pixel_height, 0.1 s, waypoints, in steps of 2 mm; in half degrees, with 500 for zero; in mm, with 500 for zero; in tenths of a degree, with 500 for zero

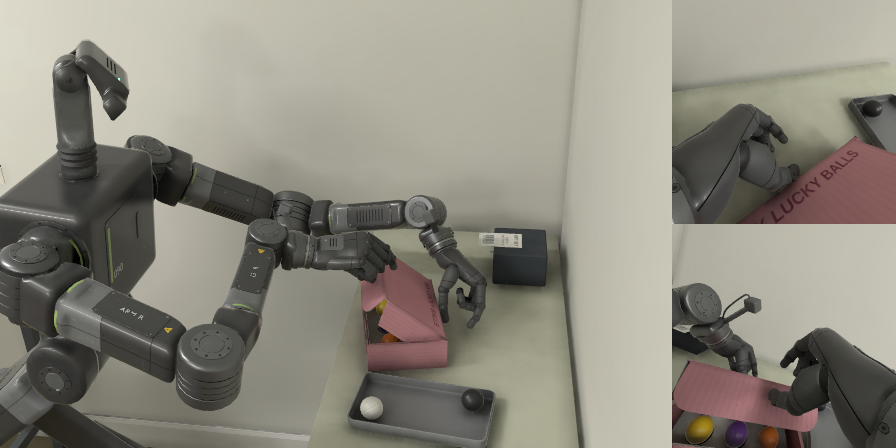R 44 763 1279, 61 76 21, 79 -59 -17, 20, tips 15 22 125, 15 71 126, 6 43 74, -10 40 66, -22 39 60. L 190 889 1298, -26 76 -60, -96 -13 25, 19, tips 15 -23 125, 16 -71 126, 7 -44 74, -10 -40 66, -21 -39 60. Base. Camera 1727, -2 46 89, 100 5 0

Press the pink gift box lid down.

R375283468500500489501t500500500i500500500m500500500r500500500l500500500 L457318419501500501502t500501500i500500500r500500499l499500500 B500500500
